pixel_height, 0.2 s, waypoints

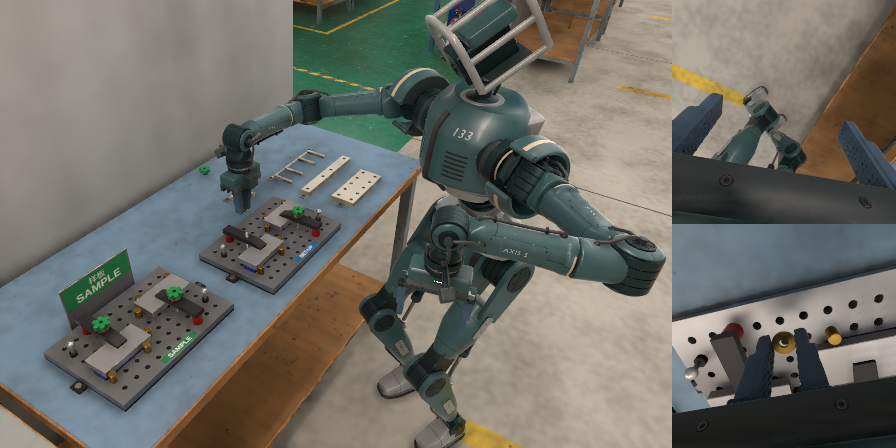R -213 848 1201, 0 100 0, 51 0 86, 21. L 218 746 723, 0 100 0, -95 0 30, 110. Base. Camera 941, 3 60 80, 100 -5 0

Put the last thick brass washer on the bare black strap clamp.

R244215100500500500479 L430314194500500500500 B500500500
